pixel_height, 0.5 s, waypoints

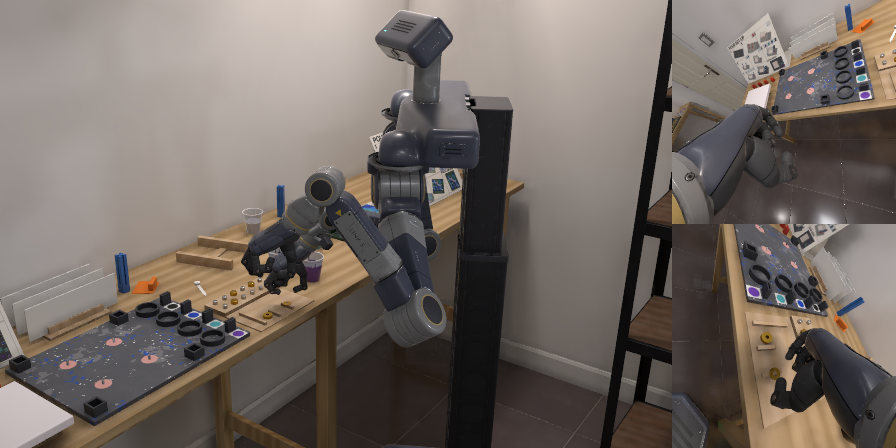R -126 894 1786, 0 100 0, -97 0 -25, 18, tips 17 24 106, 17 70 107, 6 44 74, -10 40 66, -22 39 60. L -130 661 1386, 0 100 0, 99 0 -12, 15, tips 17 -26 107, 17 -68 108, 6 -44 74, -10 -40 66, -21 -39 60. Base. Camera 934, 0 36 93, 100 0 0

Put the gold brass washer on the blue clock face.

R285303011499464501499t500500500i500500500m500500499r500500500l500500500 L270278274500500500501t500500500m500500499r500500500l500500500 B500500500
